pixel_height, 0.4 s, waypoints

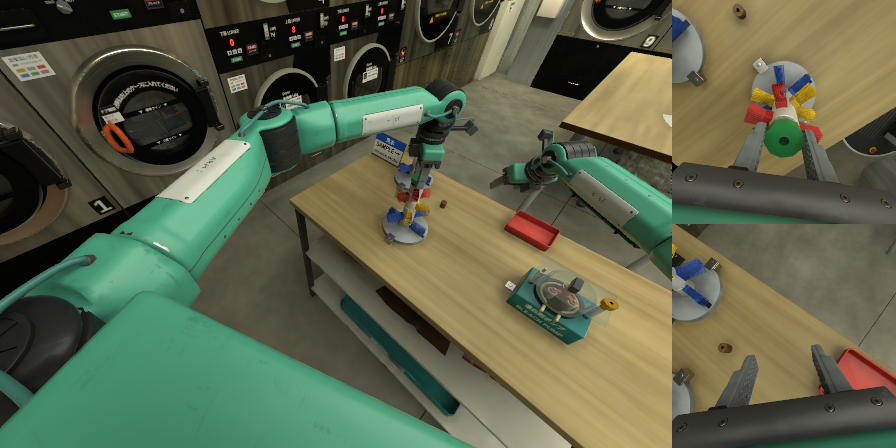R 515 505 600, 0 84 55, 100 1 -1, 62. L 228 444 557, 1 100 0, -9 0 -100, 41. Base. Camera 651, 0 75 66, 100 0 0

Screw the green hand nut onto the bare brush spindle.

R505184146 L418178206501605500460 B500500500
